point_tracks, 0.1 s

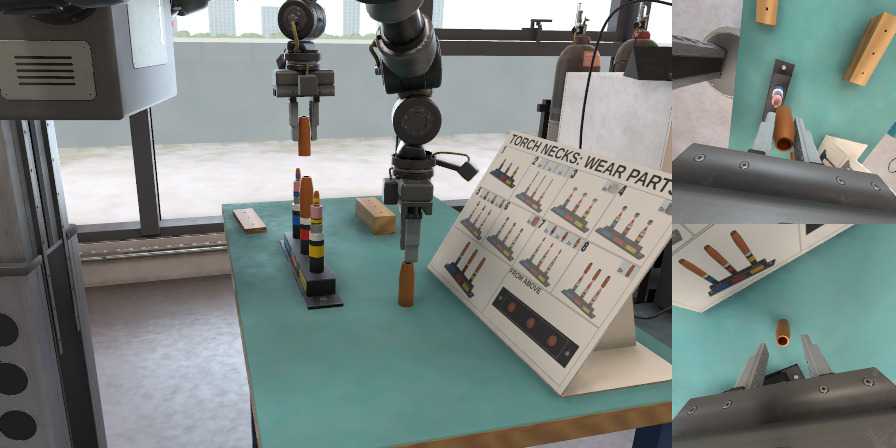R 118 39 894, -1 95 31, 1 31 -95, 46. L -62 -174 1074, 0 95 31, 96 -9 27, 25. Base. Camera 414, 1 -95 -31
0: (411.7, 174.8, 0.856)
1: (405.2, 240.3, 0.925)
2: (410.8, 254.7, 0.862)
10: (302.2, 69.2, 1.036)
11: (314.4, 132.8, 1.080)
12: (291.9, 133.8, 1.068)
base: (0.000, 0.000, 0.000)

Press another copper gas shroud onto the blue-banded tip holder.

0: (411.6, 175.5, 0.858)
1: (405.1, 241.0, 0.926)
2: (410.7, 255.4, 0.864)
10: (295.7, 76.1, 1.032)
11: (304.9, 139.8, 1.074)
12: (287.9, 140.5, 1.065)
